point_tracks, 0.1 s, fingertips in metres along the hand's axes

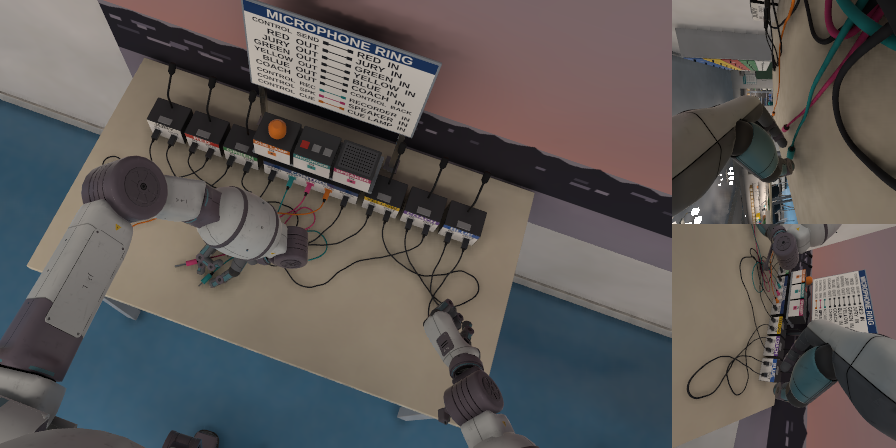R 272 210 1289, 49 -19 85, -65 -73 21, 11, tips 21 35 153, 23 80 155, 9 54 92. L -324 129 1477, -63 71 32, 72 69 -9, 11, tips 21 -36 153, 23 -81 155, 9 -54 93. Base. Camera 1477, 7 -34 -94
0: (439.5, 336.9, 1.187)
1: (462.5, 323.0, 1.286)
2: (452.7, 312.3, 1.292)
3 thumb: (0.021, 0.035, 0.153)
4 index: (0.023, 0.080, 0.155)
5 middle: (0.009, 0.054, 0.092)
10: (235.1, 240.9, 1.438)
11: (212.2, 278.0, 1.475)
12: (203.6, 269.5, 1.478)
13 thumb: (0.021, -0.036, 0.153)
14 index: (0.023, -0.081, 0.155)
15 middle: (0.009, -0.054, 0.093)
base: (0.000, 0.000, 0.000)

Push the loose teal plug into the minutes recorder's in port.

0: (439.5, 336.9, 1.187)
1: (462.4, 322.9, 1.286)
2: (452.7, 312.3, 1.292)
3 thumb: (0.021, 0.036, 0.153)
10: (235.2, 241.5, 1.442)
11: (212.5, 278.5, 1.480)
12: (203.8, 269.9, 1.482)
14 index: (0.023, -0.080, 0.155)
